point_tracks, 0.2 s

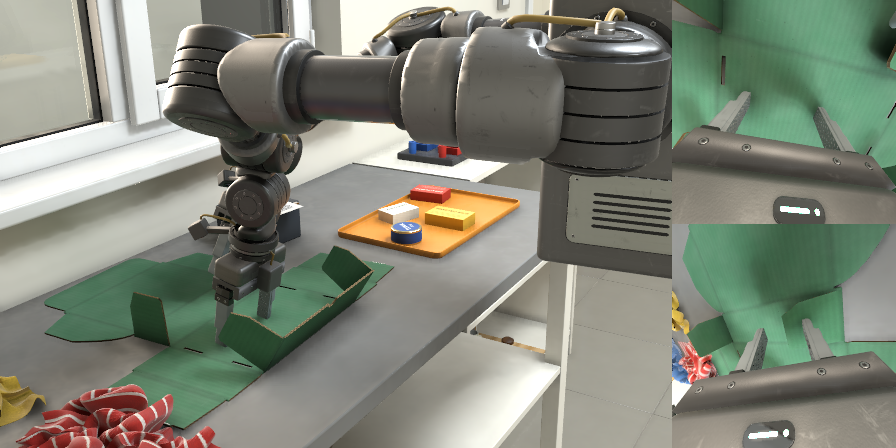R -176 72 1296, -36 93 7, 48 12 87, 50. L -135 146 1179, -14 89 44, 52 -31 80, 89. Base. Camera 547, -4 -94 -34
0: (252.6, 198.7, 1.288)
1: (213.3, 266.0, 1.266)
2: (239.2, 269.1, 1.327)
10: (251.1, 251.0, 1.127)
11: (265.1, 307.5, 1.223)
12: (219.9, 337.5, 1.136)
base: (0.000, 0.000, 0.000)

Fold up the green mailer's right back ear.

0: (249.6, 188.6, 1.283)
1: (219.9, 259.1, 1.283)
2: (240.7, 256.9, 1.331)
10: (250.6, 259.5, 1.131)
11: (265.2, 314.9, 1.228)
12: (219.5, 345.9, 1.140)
base: (0.000, 0.000, 0.001)
